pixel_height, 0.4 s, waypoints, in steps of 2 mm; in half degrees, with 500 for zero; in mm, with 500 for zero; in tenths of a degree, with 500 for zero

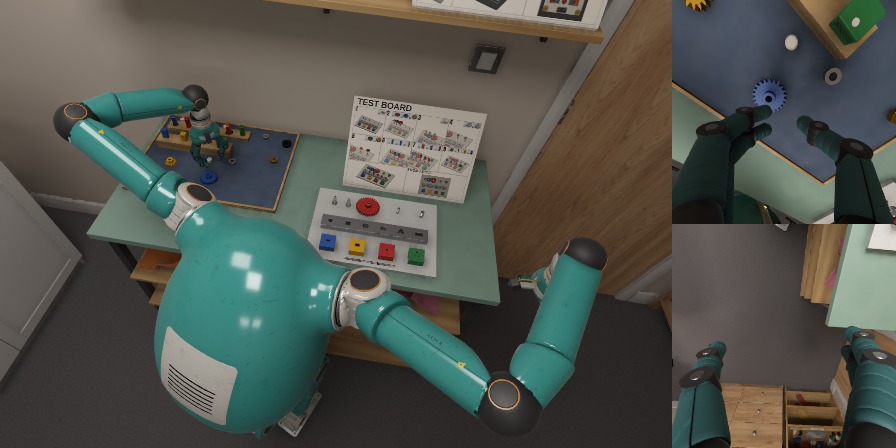R 471 811 375, 0 100 0, 3 0 100, 126, tips 0 -75 146, 12 74 147, -12 74 147. L -356 926 940, 0 100 0, 87 0 50, 27, tips 0 23 145, 12 -21 146, -12 -21 146. Base. Camera 1824, 4 80 60, 100 -5 0

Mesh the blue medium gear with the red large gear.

R524311507500500500500i500500500m500500500 L205165435500500500501t500501500i500499500m500500500 B500500500
